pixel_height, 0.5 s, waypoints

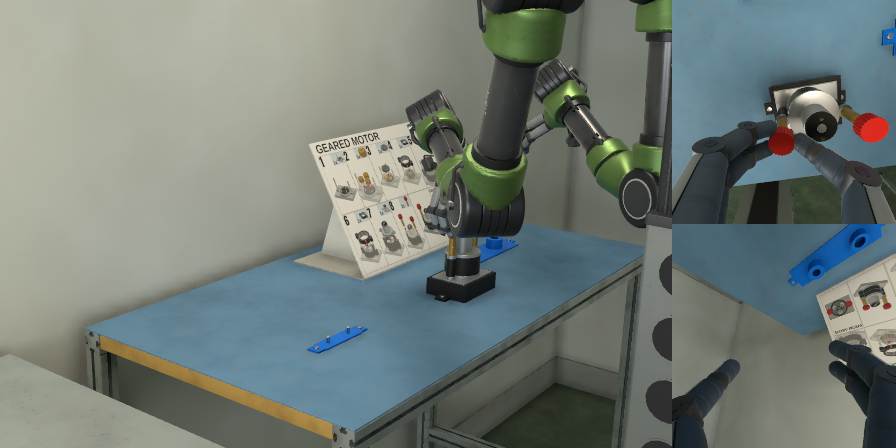R 460 384 2046, -13 68 72, -97 7 -24, 89, tips 0 -54 145, 12 53 147, -12 53 147. L 234 507 1792, 0 100 0, 80 1 60, 15, tips 0 16 144, 12 -15 146, -12 -16 146. Base. Camera 646, 0 27 96, 100 -1 0

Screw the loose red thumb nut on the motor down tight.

R547141262500500500501t500500500i500500500m500500500 L453227139500582499499t500501500i500499500m500499500 B500500500
